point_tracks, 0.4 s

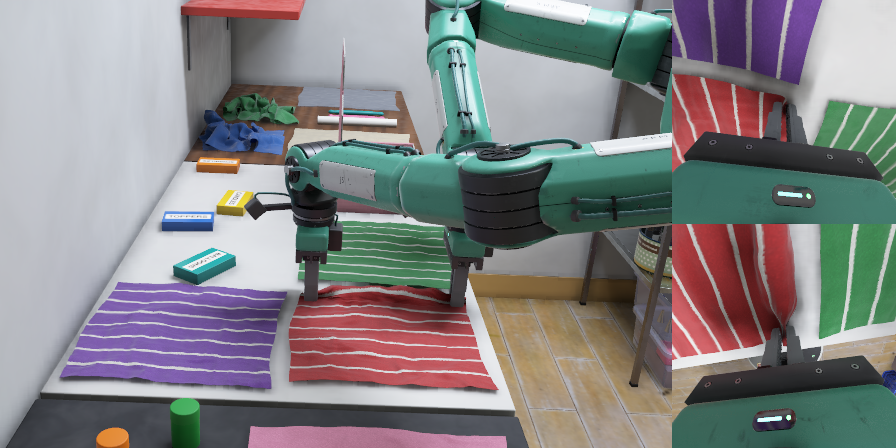R 192 115 1211, -5 92 38, 2 -38 93, 8. L -39 106 1210, -4 92 38, 2 -38 93, 8. Base. Camera 570, 4 -93 -38
0: (464.3, 225.7, 1.165)
1: (457.0, 299.6, 1.198)
2: (454.7, 291.3, 1.224)
10: (312.6, 219.8, 1.164)
11: (310.6, 285.8, 1.223)
12: (309.7, 293.9, 1.197)
base: (0.000, 0.000, 0.000)

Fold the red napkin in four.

0: (468.6, 212.0, 1.140)
1: (460.9, 287.4, 1.174)
2: (458.8, 280.1, 1.197)
10: (313.0, 206.3, 1.139)
11: (311.1, 274.7, 1.196)
12: (310.3, 282.0, 1.173)
